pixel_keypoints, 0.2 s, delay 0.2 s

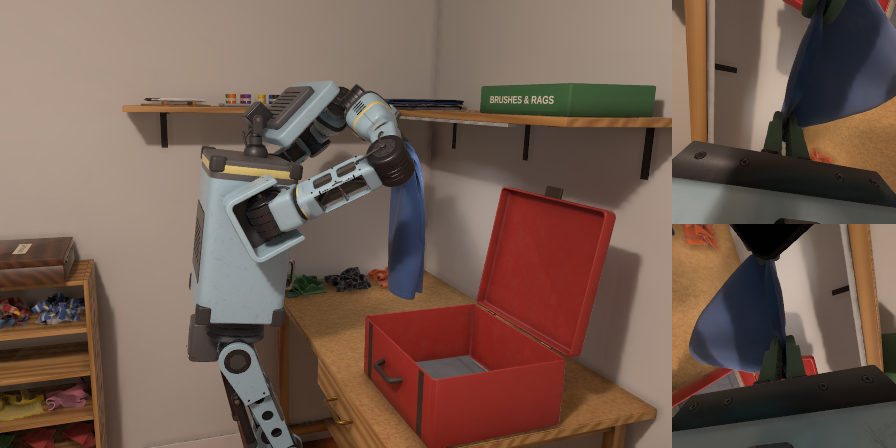R 198 -247 1747, 67 47 57, 59 -81 -3, 8. L 182 -269 1867, 81 55 21, -57 82 4, 7. Base. Camera 767, 2 -98 -21

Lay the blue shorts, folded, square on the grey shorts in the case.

R539342499563380499566373499 L526341499552381500559367500 B505436508
